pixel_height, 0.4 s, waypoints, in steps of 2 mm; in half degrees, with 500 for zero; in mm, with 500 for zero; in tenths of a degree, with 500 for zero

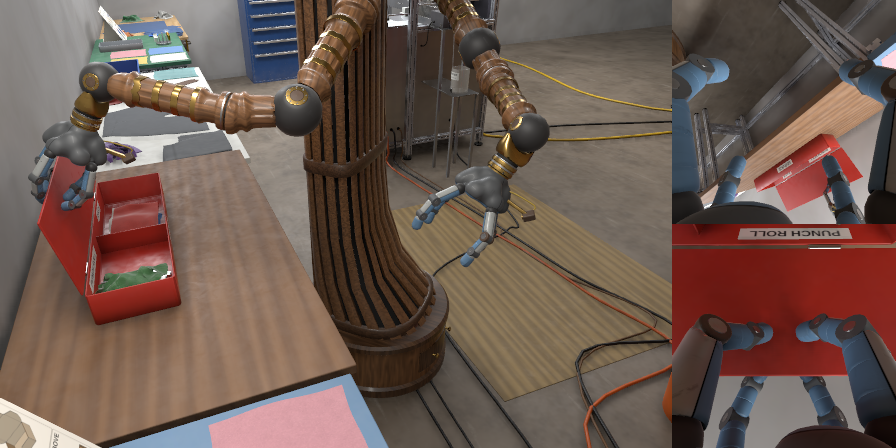R -646 495 1000, -51 84 -19, -32 -38 -87, 43, tips 0 -31 178, 32 0 178, 0 31 178, -33 0 178. L 232 608 959, -57 81 -15, 28 2 -96, 160, tips 0 89 179, 90 0 179, 0 -90 179, -90 0 179. Base. Camera 1599, -2 51 86, 100 3 0

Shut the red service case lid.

R058194553500500500496t500502499i497500499m500496500r503500499 L446236495500500500499t500500500i501500499m500501500r500500499 B500500500
